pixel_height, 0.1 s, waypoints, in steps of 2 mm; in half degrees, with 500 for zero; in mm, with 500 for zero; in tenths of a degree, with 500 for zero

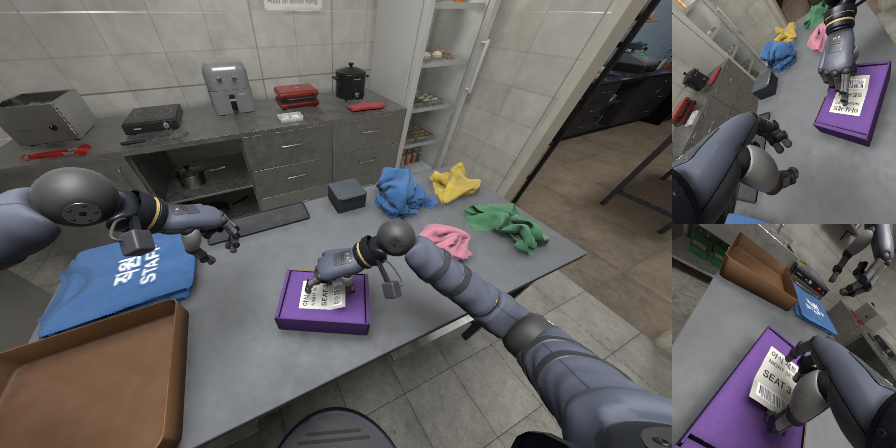R -20 496 275, -17 99 -2, -99 -17 -1, 52, tips 14 1 121, 14 93 125, 6 43 72, -10 41 62, -22 39 57. L -239 365 292, 0 100 1, -66 0 -75, 28, tips 15 -25 124, 23 -69 125, 6 -68 126, -10 -40 66, -22 -39 60. Base. Camera 1419, 0 70 72, 100 0 0

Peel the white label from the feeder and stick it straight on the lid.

R326293454499500484520t500483500i501505501m500500502r500500501l500500503 L220251527500501500501t500500500i500500501m500500500r500500500l500500500 B500500500
